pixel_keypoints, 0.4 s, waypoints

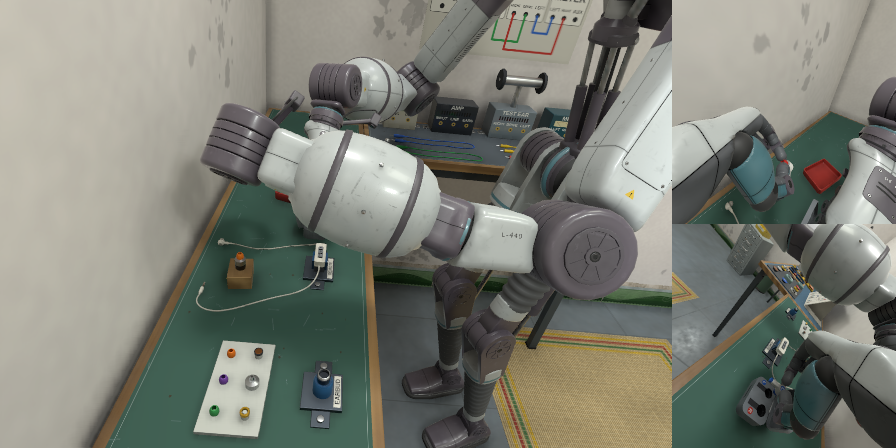R -55 -22 810, -35 80 49, 2 54 -84, 2, tips 24 38 134, 28 67 135, 9 54 84. L -139 -103 769, 27 30 91, 79 47 -39, 0, tips 25 -44 133, 28 -68 136, 8 -55 80. Camera 489, 9 -83 -55

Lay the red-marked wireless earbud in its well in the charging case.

R492404501472479498471486504t500503498i501497498m500500501 L388379481430415486419407488t501496498i501504498m500501500
